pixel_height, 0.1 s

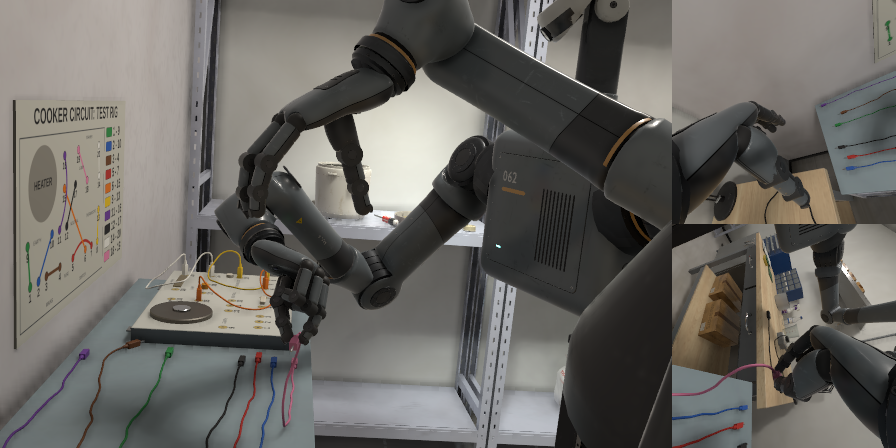R -31 301 869, -1 76 -65, 87 -31 -38, 0, tips 16 36 123, 24 57 125, 6 45 63, -14 43 56. L -21 95 665, 0 100 0, 93 0 36, 96, tips 17 13 122, 29 -106 123, 6 -107 125, -18 -107 121. Base. Camera 468, 1 17 99, 100 -8 0

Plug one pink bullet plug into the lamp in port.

R295311178503521487500t504519492i498481491m500499500r500499501 L307201372500500500500
